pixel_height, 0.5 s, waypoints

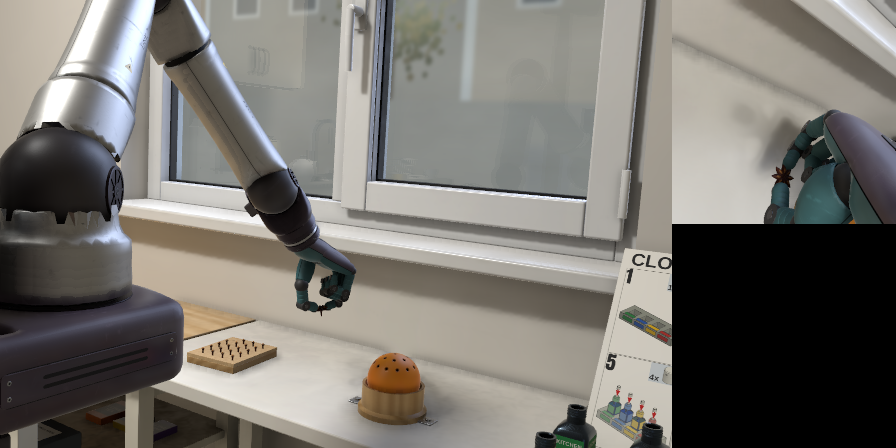R -8 290 1163, 0 100 0, 82 0 58, 7, tips 18 31 107, 18 61 108, 6 44 64, -10 41 58, -21 41 52. Base. Camera 410, 1 12 99, 100 -5 0

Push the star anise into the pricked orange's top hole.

R383322133500503500493t500503498i501495498m500500500r500499501l500500500 B500500500
